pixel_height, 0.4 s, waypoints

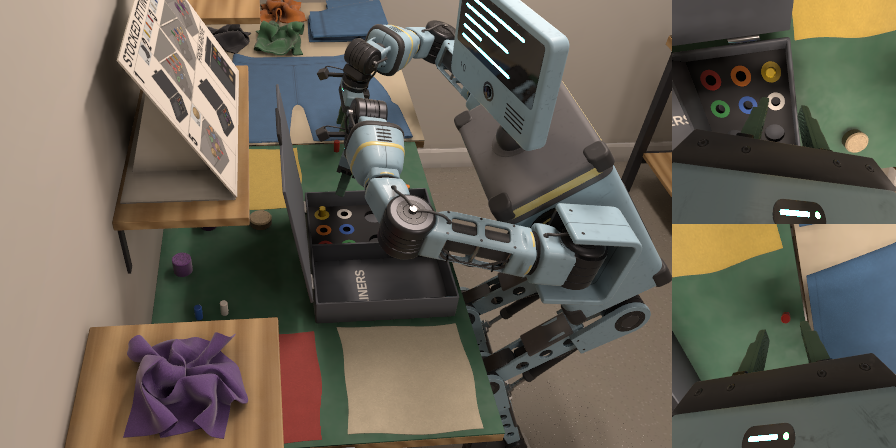R 52 1040 1540, -21 98 -2, -10 0 99, 45. L 53 1027 1274, -21 98 5, 25 1 97, 42. Base. Camera 1126, 2 67 74, 100 -3 0

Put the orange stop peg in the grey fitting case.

R341125086 L370176101500550500500 B500500500
